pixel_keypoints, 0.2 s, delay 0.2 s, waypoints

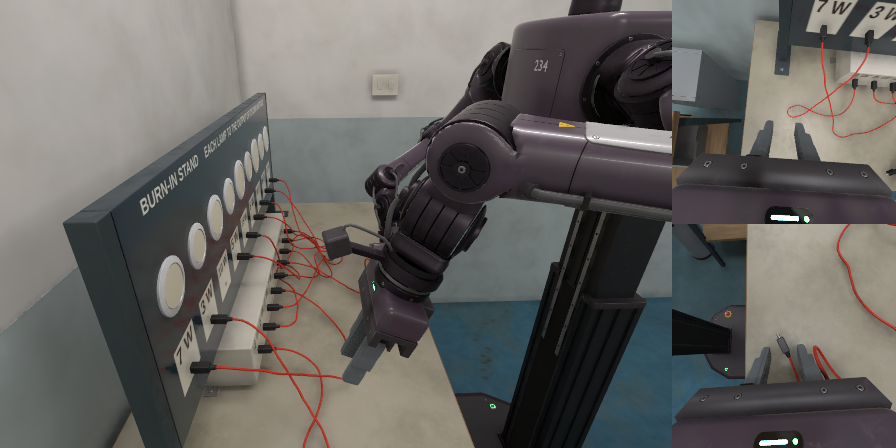R 146 166 916, 4 100 -2, -100 4 -7, 37. L 20 164 439, -40 83 39, -3 -43 90, 30. Base. Camera 596, -1 -90 -43

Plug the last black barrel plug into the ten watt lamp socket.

R555540507568610505546612505 L562587500 B500500500
